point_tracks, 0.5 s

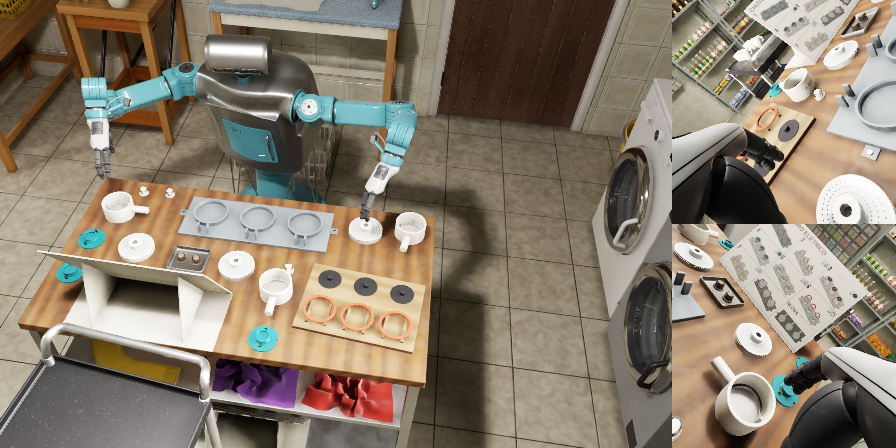R -696 -190 1931, -2 69 72, 7 72 -69, 96, tips 15 -12 123, 21 106 124, 4 106 125. L 112 -57 1856, -2 70 72, 51 -61 61, 96, tips 15 12 123, 21 -106 124, 4 -106 125. Base. Camera 1418, 2 -70 -72
0: (98.3, 129.8, 1.844)
1: (111.5, 149.0, 1.971)
2: (104.8, 173.7, 1.891)
3: (0.015, -0.012, 0.123)
4: (0.021, 0.106, 0.124)
5: (0.004, 0.106, 0.125)
10: (375.5, 173.0, 1.770)
11: (381.9, 192.3, 1.891)
12: (363.4, 215.5, 1.820)
13: (0.015, 0.012, 0.123)
14: (0.021, -0.106, 0.124)
15: (0.004, -0.106, 0.125)
base: (0.000, 0.000, 0.000)

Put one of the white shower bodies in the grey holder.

0: (98.6, 129.7, 1.844)
1: (111.6, 149.0, 1.971)
2: (104.9, 173.6, 1.891)
10: (389.8, 176.7, 1.781)
11: (388.7, 193.9, 1.907)
12: (384.1, 220.7, 1.827)
